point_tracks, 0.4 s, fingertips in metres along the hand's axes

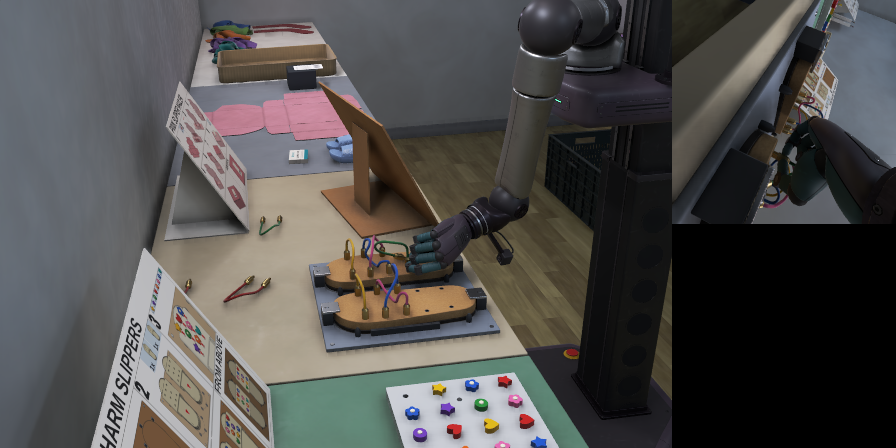R 130 73 1360, -90 26 36, -22 44 -87, 1, tips 17 35 107, 18 57 108, 6 45 62, -10 43 56, -22 42 51. Base. Camera 689, -4 -91 -42
0: (463.7, 245.8, 1.317)
1: (404.0, 258.5, 1.369)
2: (402.5, 263.8, 1.351)
3 thumb: (0.017, 0.035, 0.107)
4 index: (0.018, 0.057, 0.108)
5 middle: (0.006, 0.045, 0.062)
6 ring: (-0.010, 0.043, 0.056)
7 little: (-0.022, 0.042, 0.051)
base: (0.000, 0.000, 0.000)

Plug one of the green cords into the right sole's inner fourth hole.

0: (464.1, 247.3, 1.319)
1: (404.5, 260.0, 1.371)
2: (403.1, 265.1, 1.354)
3 thumb: (0.020, 0.051, 0.097)
4 index: (0.022, 0.043, 0.098)
5 middle: (0.006, 0.045, 0.063)
6 ring: (-0.011, 0.043, 0.055)
7 little: (-0.021, 0.041, 0.052)
